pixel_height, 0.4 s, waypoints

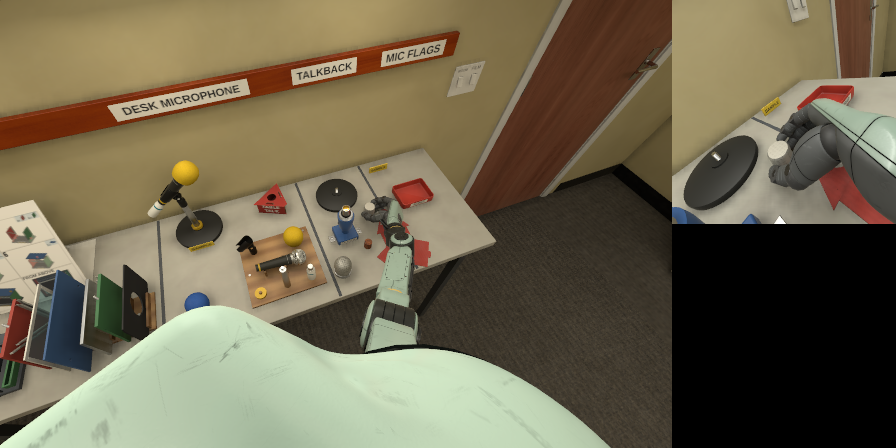R 126 886 676, -61 57 55, 67 0 74, 40, tips 20 27 149, 31 85 150, 8 85 150, -13 48 79. Base. Head 46 55. Camera 915, 0 82 57, 100 0 0

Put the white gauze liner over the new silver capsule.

R370208029499500500481t500504499i500497499m500497499r500500500 B500500500
